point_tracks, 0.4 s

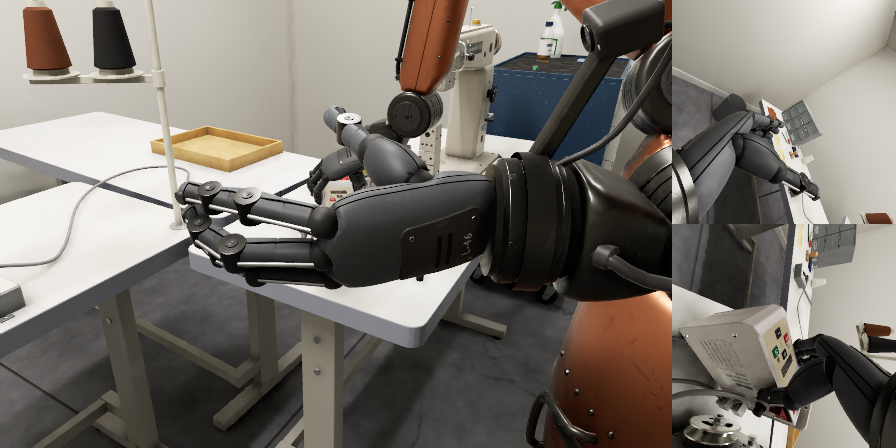R 2 -49 882, -7 55 83, -99 6 -12, 48, tips 15 9 105, 18 71 105, 4 70 105, -10 70 102. L -33 -35 269, -71 -45 54, 70 -53 48, 81, tips 13 10 103, 18 -89 104, 3 -89 105, -11 -90 102. Camera 471, 1 -91 -42
0: (341.8, 150.0, 0.782)
1: (355.2, 194.4, 0.886)
2: (316.9, 196.3, 0.878)
3: (0.015, 0.009, 0.105)
4: (0.018, 0.071, 0.105)
5: (0.004, 0.070, 0.105)
6: (-0.010, 0.070, 0.102)
10: (461.8, 268.6, 0.204)
11: (338.1, 117.8, 0.293)
12: (195.0, 204.8, 0.244)
13: (0.013, 0.010, 0.103)
14: (0.018, -0.089, 0.104)
15: (0.003, -0.089, 0.105)
16: (-0.011, -0.090, 0.102)

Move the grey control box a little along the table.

0: (343.0, 159.8, 0.777)
1: (354.3, 203.7, 0.879)
2: (324.0, 204.6, 0.876)
3: (0.015, 0.054, 0.088)
4: (0.017, 0.043, 0.099)
5: (0.003, 0.055, 0.102)
6: (-0.010, 0.063, 0.102)
10: (463.5, 268.8, 0.203)
11: (339.3, 117.6, 0.293)
12: (196.1, 204.5, 0.244)
